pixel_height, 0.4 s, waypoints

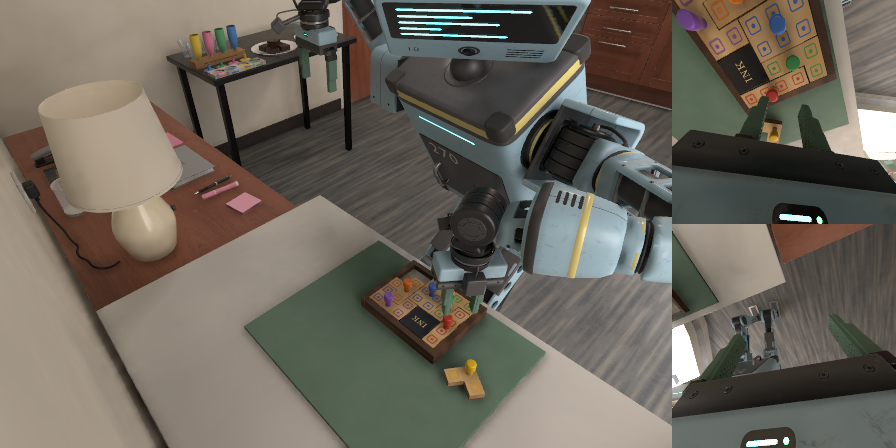R -60 377 1028, 0 100 0, -54 0 84, 110. L 197 618 517, 0 100 0, 100 0 6, 40. Base. Camera 714, -3 63 78, 100 5 0

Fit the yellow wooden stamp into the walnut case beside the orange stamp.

R317079337500500500500 L471345081500567500500 B500500500
